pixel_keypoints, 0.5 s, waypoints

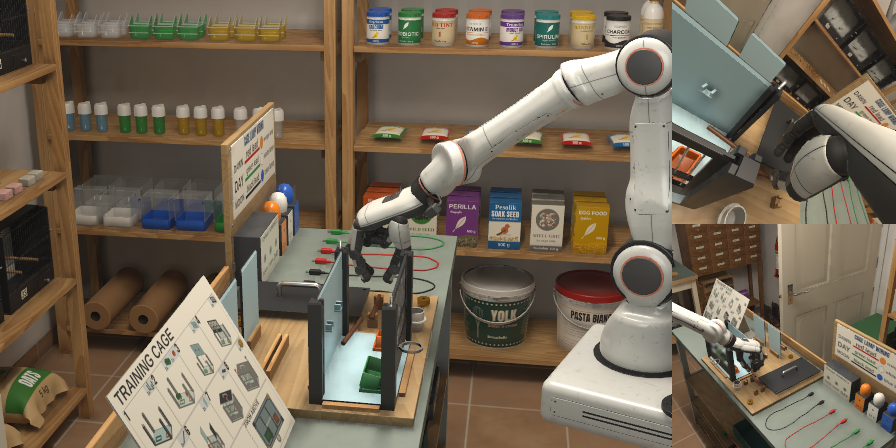R 85 98 2049, -4 89 45, -95 -17 25, 22, tips 22 45 176, 34 88 178, 9 88 177, -14 57 94, -30 55 84. Base. Camera 889, -1 -95 -32

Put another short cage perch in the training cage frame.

R545532513551611514529606512t500500500r500500500l500500499
